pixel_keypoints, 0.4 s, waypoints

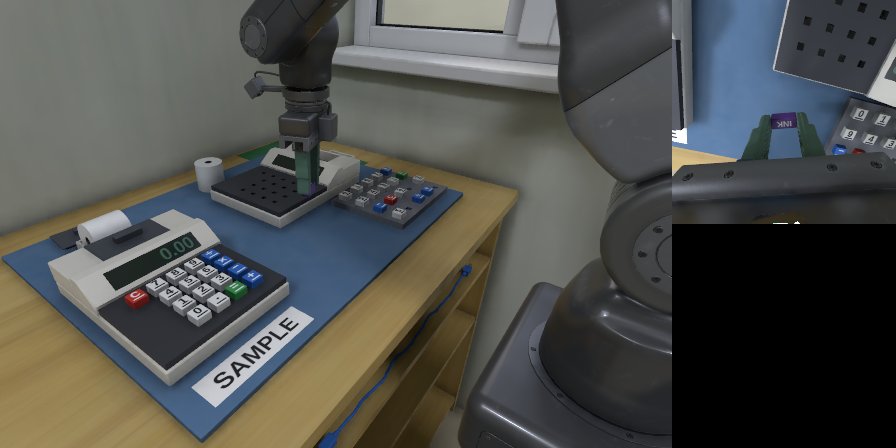R -46 -69 659, -1 87 50, 29 -48 83, 29. Base. Camera 377, 1 -86 -50

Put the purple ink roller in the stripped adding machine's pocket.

R475295648479398644474388627 B500500500
